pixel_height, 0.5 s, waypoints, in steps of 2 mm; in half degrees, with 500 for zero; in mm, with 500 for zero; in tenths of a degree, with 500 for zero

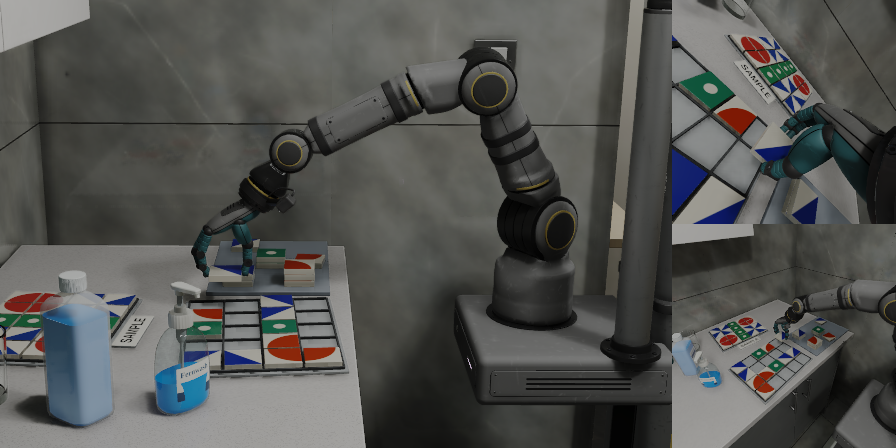R -170 512 1528, 0 100 0, -100 0 -6, 46, tips 13 9 105, 17 68 105, 3 69 105. Base. Camera 1490, 0 27 96, 100 -1 0

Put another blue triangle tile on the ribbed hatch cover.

R205313480500498500485t501511499i500492499m500496499 B500500500
